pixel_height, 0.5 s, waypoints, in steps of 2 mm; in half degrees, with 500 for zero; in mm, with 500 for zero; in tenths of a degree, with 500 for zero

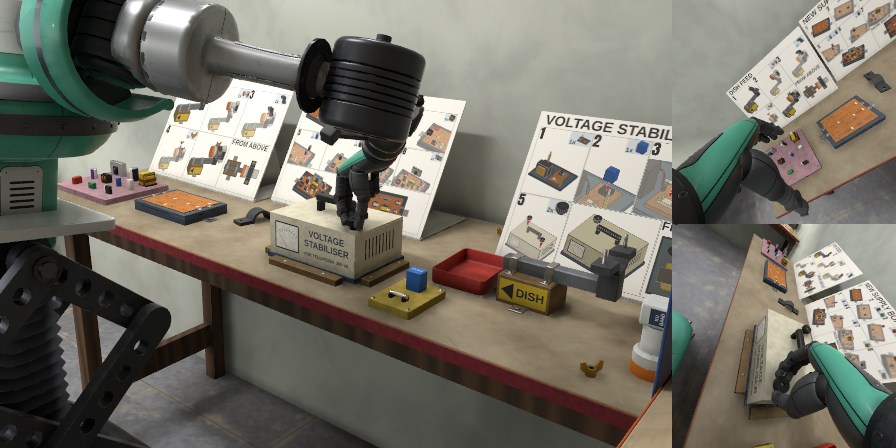R 35 363 1111, 1 100 0, -43 1 90, 18, tips 16 30 124, 24 63 125, 6 64 125, -9 41 58, -21 40 53. L -542 210 1492, 0 100 0, -64 0 -77, 96, tips 15 12 123, 21 -106 124, 4 -106 125, -13 -107 122, -28 -104 102. Base. Camera 1192, 0 32 95, 100 -1 0

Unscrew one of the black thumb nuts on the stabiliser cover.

R353218415499370501485t500512497i499493498m500495498r499501499l500502498 L081092491
